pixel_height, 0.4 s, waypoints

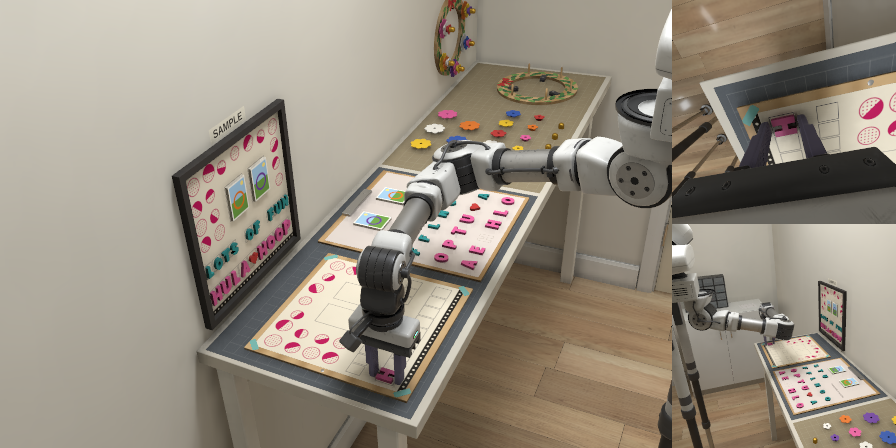R 20 917 941, 0 100 1, -88 0 47, 38. Base. Camera 929, -4 54 84, 100 7 0

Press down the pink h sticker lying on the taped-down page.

R385368020499500500500 B500500500
